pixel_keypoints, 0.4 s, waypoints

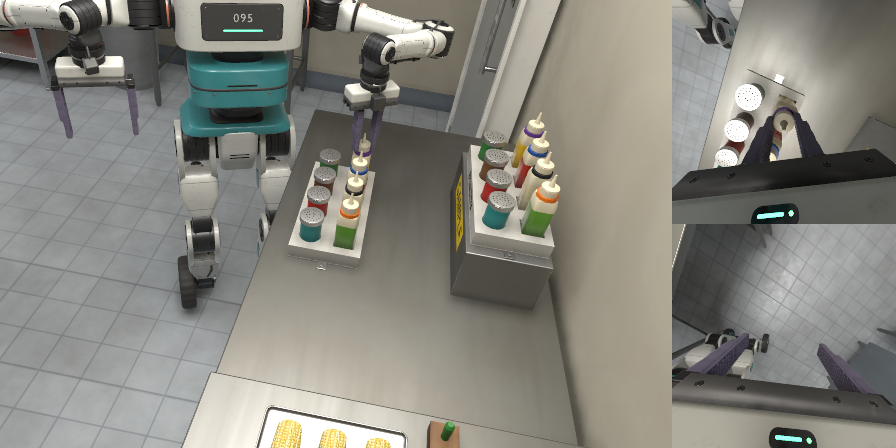R -526 -213 1254, -11 75 66, -96 9 -26, 128. L 72 -208 1441, -10 74 66, 91 -20 36, 36. Base. Camera 1780, 11 -75 -66

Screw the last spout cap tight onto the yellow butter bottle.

R258286500 L533318500535378498518381503 B500500500
